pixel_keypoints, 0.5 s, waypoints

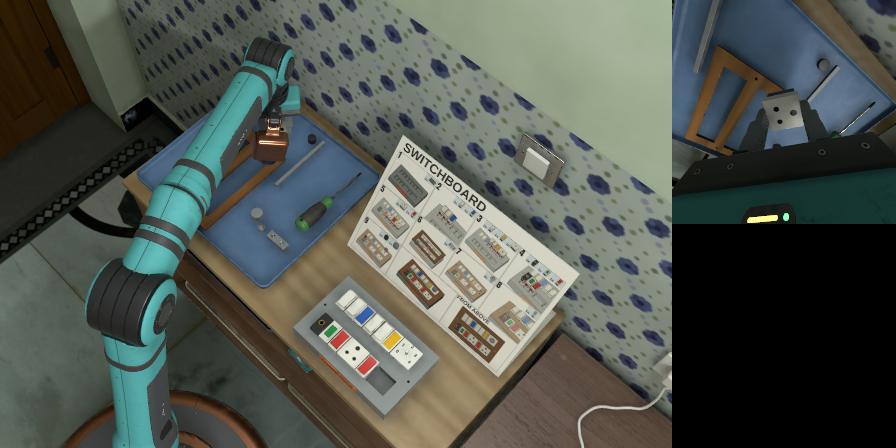R -131 -209 1693, 0 47 88, 100 -8 5, 44. Camera 1500, 0 -47 -88

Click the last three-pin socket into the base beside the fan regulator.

R476440434465491436490478440
